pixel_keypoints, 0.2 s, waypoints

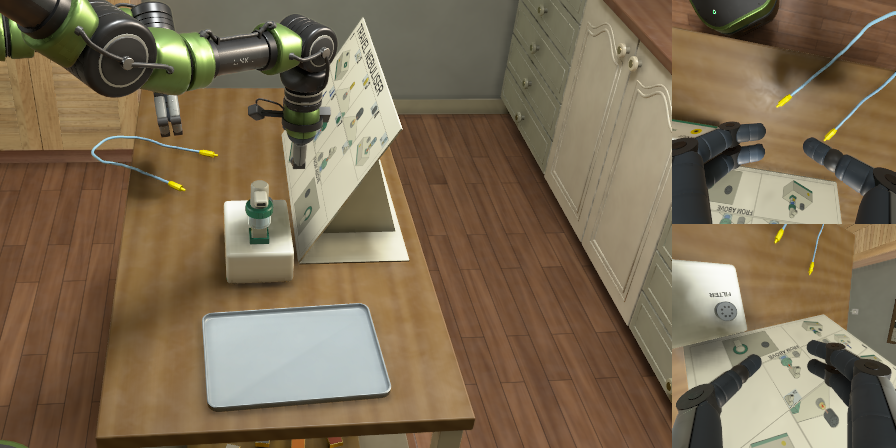R -72 -142 1506, -13 28 95, -7 -96 28, 49, tips 0 -34 145, 12 33 146, -12 33 146. L -310 -181 1636, 5 81 58, -20 -56 80, 36, tips 0 27 129, 12 -26 130, -12 -25 130. Base. Camera 980, 6 -80 -59

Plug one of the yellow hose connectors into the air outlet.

R465335500459406500457347501t500500500i500501500m500501500 L325267502336344501328363504t500500500i500500500m500500500 B500500500
